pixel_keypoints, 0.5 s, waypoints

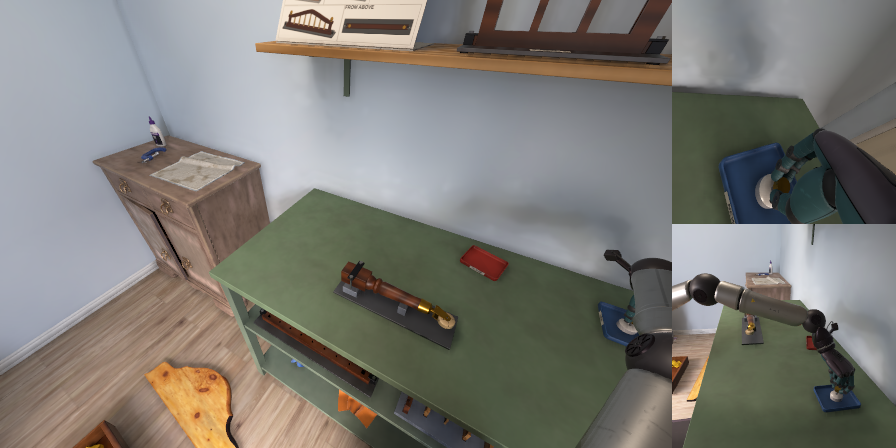R 819 257 726, 4 80 60, 99 -11 8, 10, tips 14 32 124, 23 54 125, 6 60 125, -10 43 56, -22 41 51. Base. Camera 706, 0 -78 -63

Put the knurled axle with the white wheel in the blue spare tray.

R825596502791639502798638501t500511496i499498500m500491496r500500500l500500500 B500500500
